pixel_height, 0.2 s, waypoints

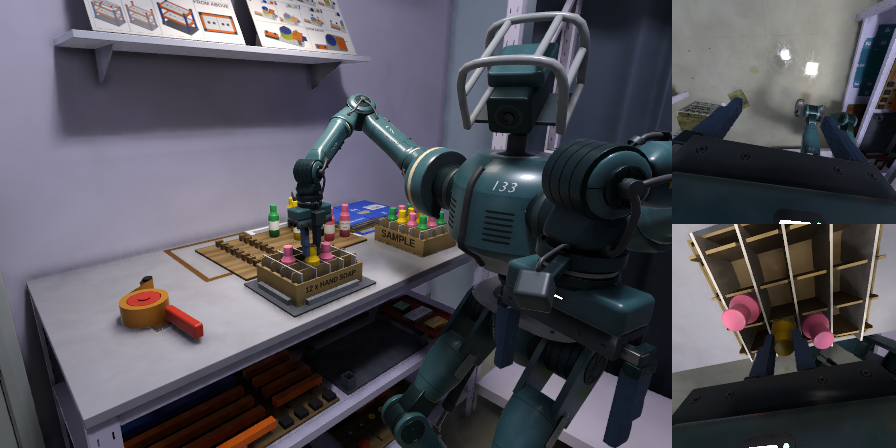R -63 387 1020, 2 100 -1, 74 -1 67, 24. L 216 273 340, 0 100 0, -46 0 89, 110. Base. Camera 512, 0 29 96, 100 0 0

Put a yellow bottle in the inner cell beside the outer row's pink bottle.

R311250124500500500496 L553387239 B500500500
